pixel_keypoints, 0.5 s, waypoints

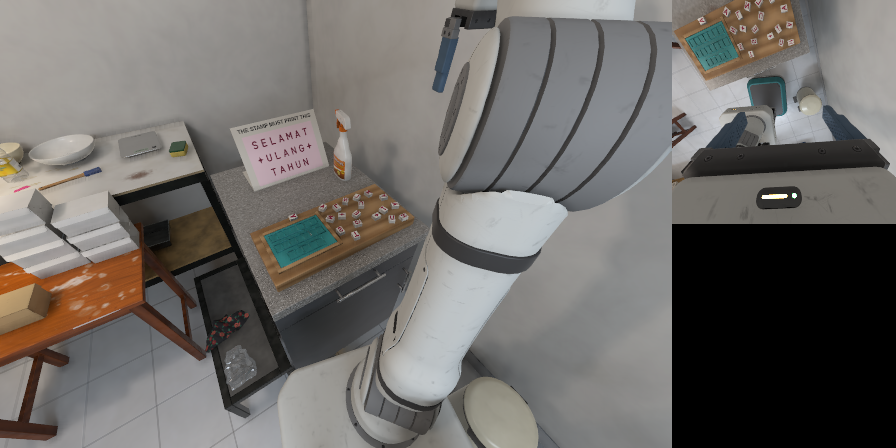R 231 -248 420, 0 70 72, 96 -21 20, 110. Base. Head -17 46. Camera 637, 0 -69 -72

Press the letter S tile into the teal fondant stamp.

R640169566591306564633298542
